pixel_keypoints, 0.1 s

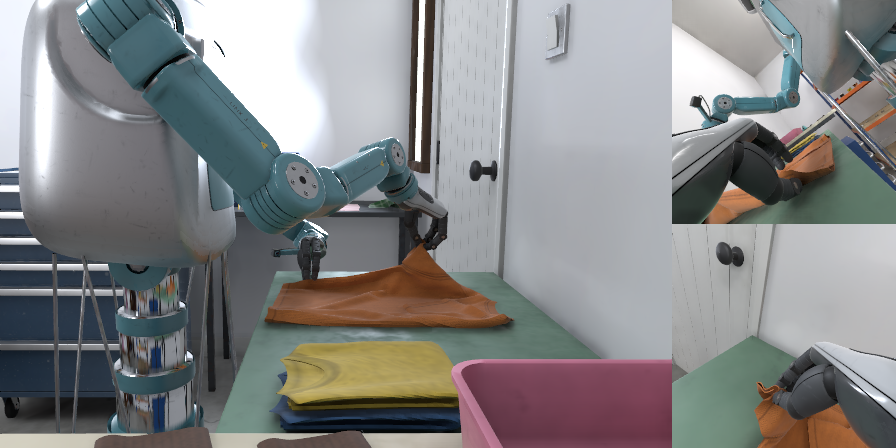R 172 38 1153, -7 83 55, 99 0 12, 0, tips 14 43 122, 20 56 125, 3 54 124. L -58 115 1182, 1 75 -66, -15 65 74, 24, tips 15 -27 124, 22 -66 125, 4 -66 125. Base. Camera 1097, 1 -99 -15

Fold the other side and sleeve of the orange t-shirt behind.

R592450500t506529485i500477489m502491495 L468515501464588499467572503t500501500i500500500m500499500 B500500500
